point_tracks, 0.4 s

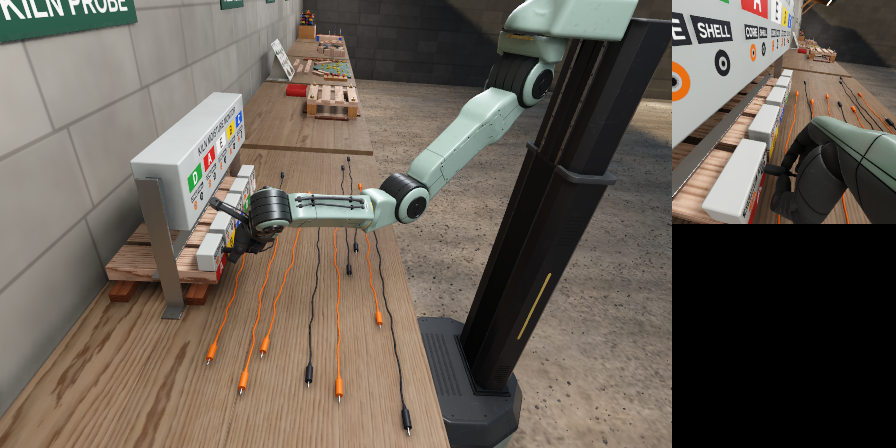R -245 74 897, -52 72 45, 13 -45 88, 1, tips 22 39 128, 25 66 130, 8 53 88, -13 48 79. Base. Camera 622, 6 -84 -53
0: (256.1, 217.7, 0.843)
1: (233.7, 255.5, 0.888)
2: (236.8, 251.0, 0.906)
3: (0.022, 0.039, 0.128)
4: (0.025, 0.066, 0.130)
5: (0.008, 0.053, 0.088)
6: (-0.013, 0.048, 0.079)
base: (0.000, 0.000, 0.000)

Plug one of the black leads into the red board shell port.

0: (250.5, 217.6, 0.841)
1: (228.2, 255.5, 0.886)
2: (231.4, 251.2, 0.903)
3: (0.025, 0.060, 0.118)
4: (0.029, 0.046, 0.117)
5: (0.008, 0.053, 0.082)
6: (-0.013, 0.048, 0.073)
